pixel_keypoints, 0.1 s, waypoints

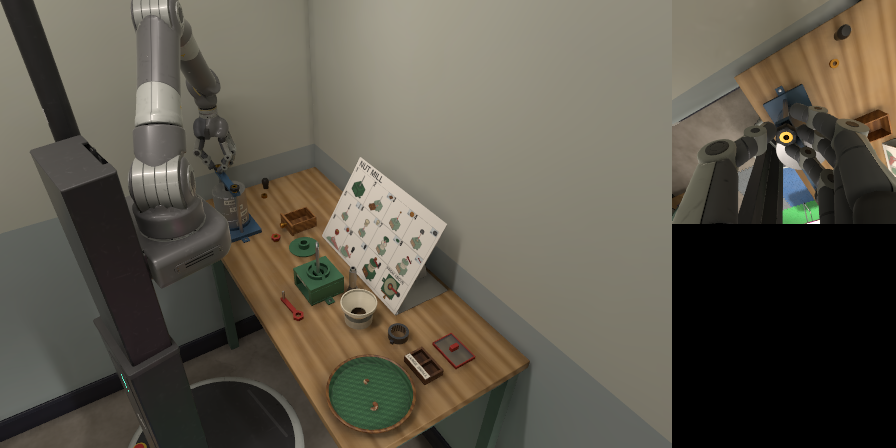R -403 -207 1707, 1 80 60, 100 -1 -1, 27, tips 0 -22 176, 30 16 178, 0 28 178, -30 13 179. Camera 1863, -1 -80 -60

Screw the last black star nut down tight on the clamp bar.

R377360500374406504389409497t500499500i500495501m500500500r500502499
